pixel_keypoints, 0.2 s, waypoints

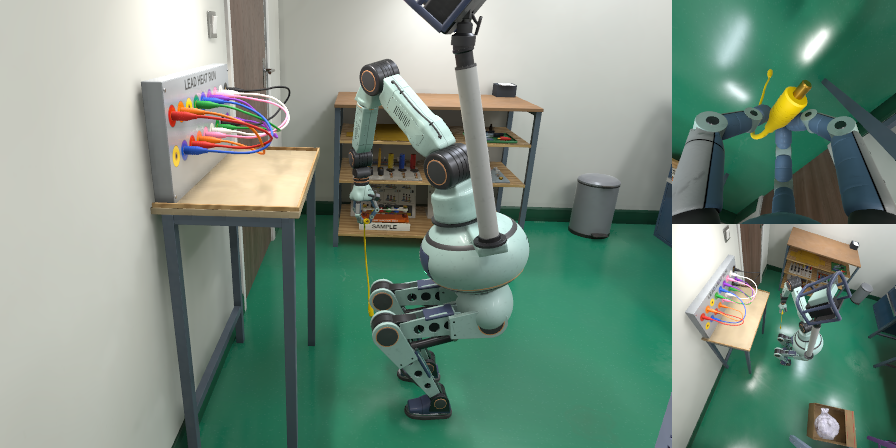R 106 -12 2001, 6 94 33, -99 9 -8, 11, tips 0 -23 145, 7 6 140, -8 4 141. Base. Camera 1245, 1 -93 -36

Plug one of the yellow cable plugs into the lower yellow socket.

R529436491533481490528482491t500527484i501483495m500487496 B500500500
